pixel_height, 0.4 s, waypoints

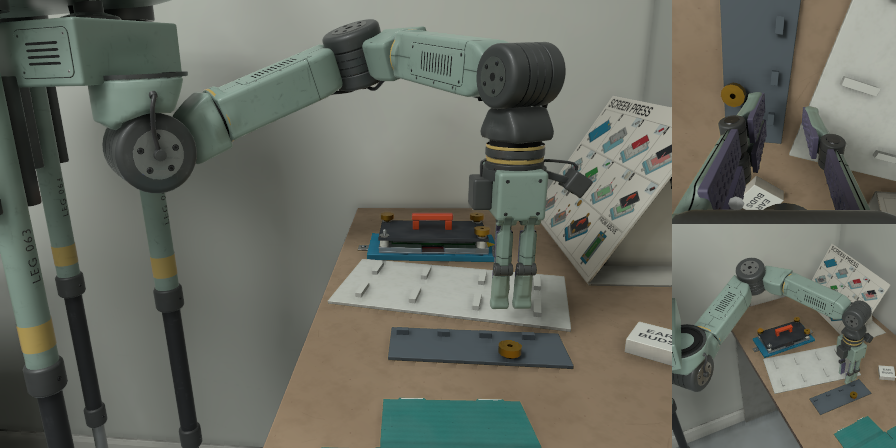R 196 271 608, 0 100 0, 4 0 100, 33. Base. Camera 339, -1 29 96, 100 4 0

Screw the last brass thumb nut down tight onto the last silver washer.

R511315054500471499500 B500500500
